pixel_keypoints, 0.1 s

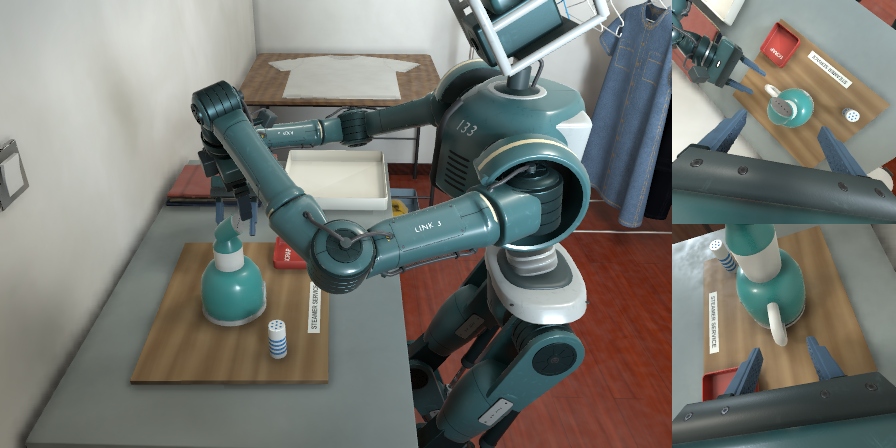R -222 14 1284, 0 99 -12, -100 0 1, 60. L -181 -57 1039, -1 58 81, 43 74 -52, 97. Base. Camera 794, 0 -86 -52

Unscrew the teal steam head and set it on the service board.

R401433500418512500382512501 L378380546394488518385433534 B500500500
